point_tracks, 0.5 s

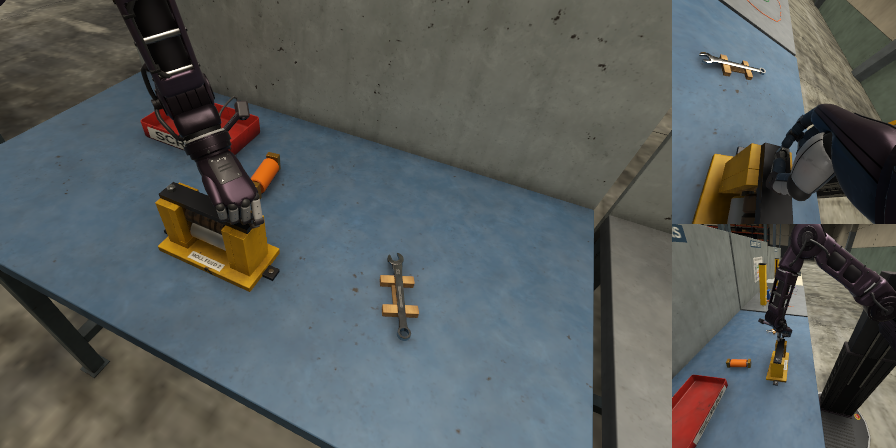R -143 -6 616, -4 68 73, 63 59 -51, 8, tips 15 24 90, 15 52 92, 5 37 53, -8 33 48, -18 35 43. Base. Camera 573, 5 -69 -72
0: (234.0, 158.4, 0.528)
1: (240.5, 214.2, 0.623)
2: (249.5, 224.4, 0.609)
3: (0.015, 0.024, 0.090)
4: (0.015, 0.052, 0.092)
5: (0.005, 0.037, 0.053)
6: (-0.008, 0.033, 0.048)
7: (-0.018, 0.035, 0.043)
base: (0.000, 0.000, 0.000)

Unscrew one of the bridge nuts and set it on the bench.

0: (232.9, 157.7, 0.530)
1: (247.8, 213.0, 0.626)
2: (239.4, 224.6, 0.608)
3: (0.015, 0.025, 0.091)
4: (0.015, 0.054, 0.092)
5: (0.005, 0.037, 0.061)
6: (-0.008, 0.034, 0.053)
7: (-0.017, 0.033, 0.049)
base: (0.000, 0.000, -0.001)
